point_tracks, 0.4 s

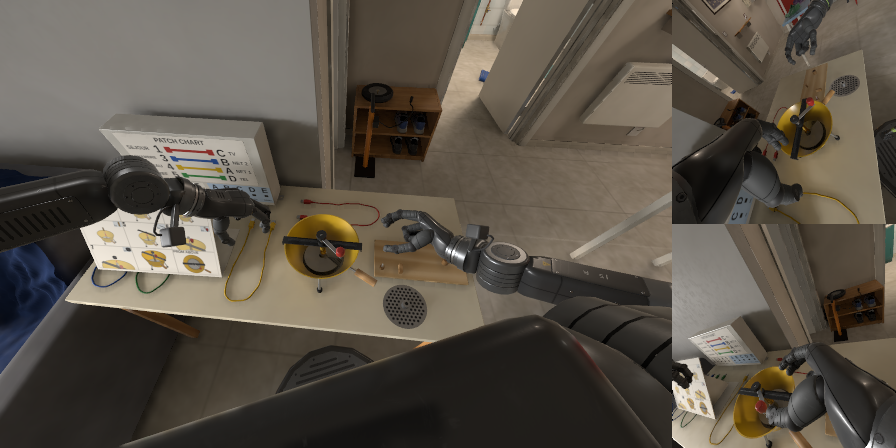R 122 24 561, -88 21 43, 9 -81 58, 56, tips 15 11 124, 24 82 126, 6 82 125, -10 40 66, -21 39 59. L -198 21 541, 0 58 81, -85 43 -30, 61, tips 15 -9 124, 24 -84 125, 6 -85 125, -10 -40 66, -22 -39 60. Base. Head -16 54. Camera 1467, 0 -58 -81
0: (443.1, 222.7, 0.509)
1: (388.2, 247.7, 0.539)
2: (387.1, 220.4, 0.583)
3: (0.015, 0.011, 0.124)
4: (0.024, 0.082, 0.126)
5: (0.006, 0.082, 0.125)
6: (-0.010, 0.040, 0.066)
7: (-0.021, 0.039, 0.059)
10: (227.0, 196.3, 0.444)
11: (228.8, 240.5, 0.529)
12: (263.5, 224.6, 0.554)
13: (0.015, -0.009, 0.124)
14: (0.024, -0.084, 0.125)
15: (0.006, -0.085, 0.125)
16: (-0.010, -0.040, 0.066)
17: (-0.022, -0.039, 0.060)
base: (0.000, 0.000, 0.000)
head: (-0.273, 0.947)

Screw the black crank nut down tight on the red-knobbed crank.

0: (443.6, 222.8, 0.510)
1: (388.8, 247.7, 0.540)
2: (387.7, 220.4, 0.584)
3: (0.016, 0.011, 0.124)
5: (0.006, 0.081, 0.125)
10: (227.0, 196.3, 0.444)
11: (228.8, 240.5, 0.529)
12: (263.5, 224.7, 0.553)
14: (0.023, -0.085, 0.125)
17: (-0.021, -0.039, 0.060)
